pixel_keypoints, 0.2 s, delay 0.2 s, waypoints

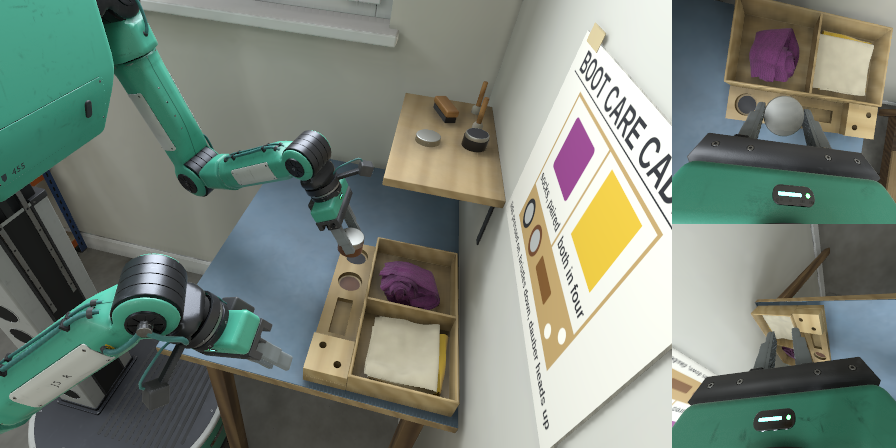R -87 195 566, 57 55 61, -79 14 60, 24. L 33 30 833, 41 75 52, -23 64 -73, 54. Base. Camera 731, 7 -74 -66

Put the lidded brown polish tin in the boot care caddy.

R376652500 L491490560512566560518537548 B500500500
